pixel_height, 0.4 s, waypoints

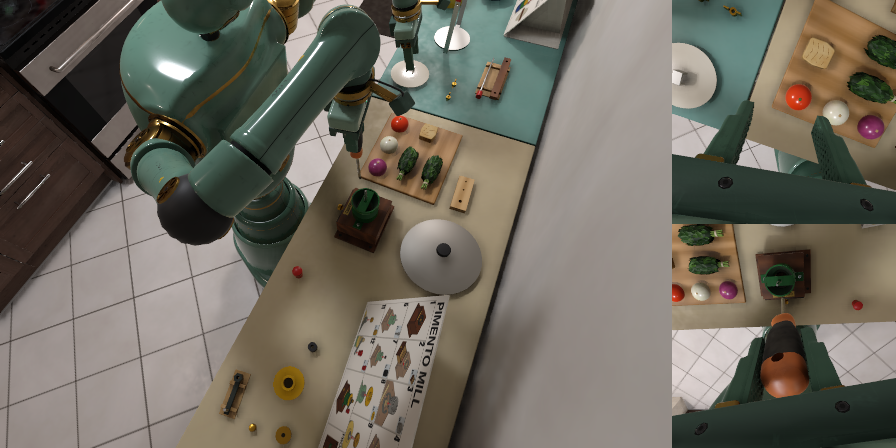R 7 529 431, 4 100 8, -28 9 -96, 32. L 169 703 834, 22 97 -6, -27 0 -96, 55. Base. Camera 940, -5 90 43, 100 5 0

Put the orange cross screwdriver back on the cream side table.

R353094471521450465491 L409061247498529506500 B500500501
